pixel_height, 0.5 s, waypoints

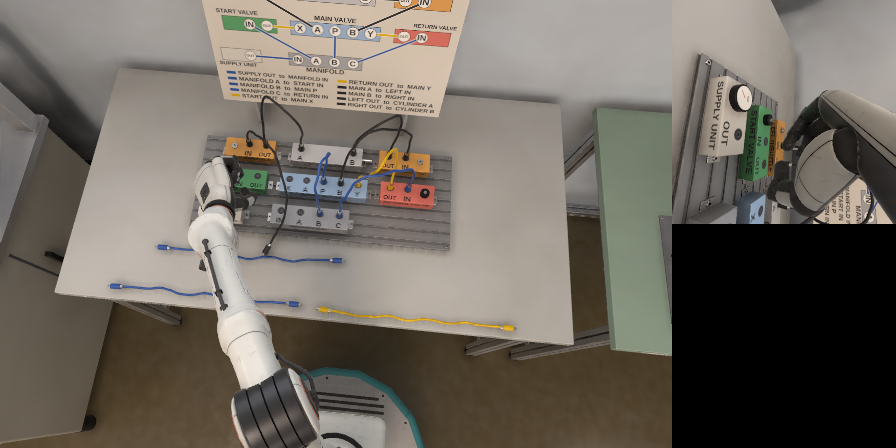R -236 1125 492, 44 75 49, -72 -2 69, 8, tips 24 46 154, 25 88 157, 9 61 105, -14 57 94, -30 55 85. Base. Camera 1230, 0 95 32, 100 0 0

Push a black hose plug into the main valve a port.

R269232074459477552501t499500500i500500500m500501500r500500500l500500500 B500500500
